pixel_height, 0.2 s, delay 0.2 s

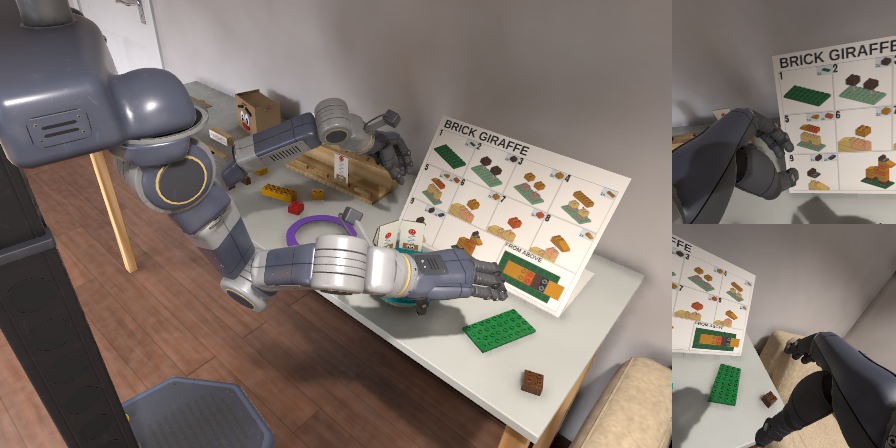R 191 511 538, 41 87 27, 88 -45 12, 96, tips 15 -12 123, 21 106 124, 4 106 125, -13 107 122, -28 104 102. L 155 525 933, 47 88 -7, -40 15 -90, 20, tips 15 -30 124, 23 -64 125, 6 -64 125, -10 -40 63, -21 -39 57. Camera 710, 1 58 82, 100 -1 0

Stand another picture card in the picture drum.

R455293198 L394153182497512500501t500500501i500500500m500500500r500500503l500500502
